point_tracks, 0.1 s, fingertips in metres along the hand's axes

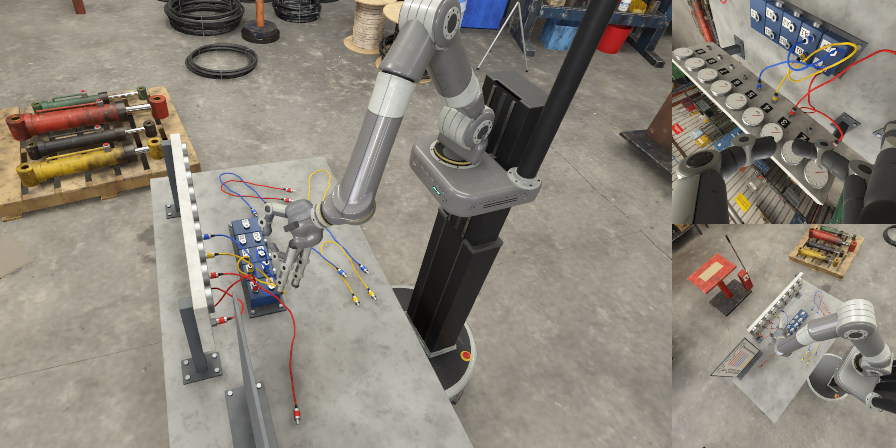R -170 40 1141, -75 32 57, 35 93 -6, 18, tips 0 -21 158, 30 125 157, 0 20 160, -30 125 157. Base. Camera 1989, 8 -72 -69
0: (300.8, 223.9, 1.072)
1: (263.7, 232.2, 1.142)
2: (268.9, 246.4, 1.140)
3 thumb: (0.000, -0.021, 0.158)
4 index: (0.030, 0.125, 0.157)
5 middle: (0.000, 0.020, 0.160)
6 ring: (-0.030, 0.125, 0.157)
base: (0.000, 0.000, 0.000)

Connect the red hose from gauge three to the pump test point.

0: (320.9, 209.1, 1.052)
1: (280.9, 225.6, 1.112)
2: (288.2, 239.3, 1.109)
base: (0.000, 0.000, 0.001)
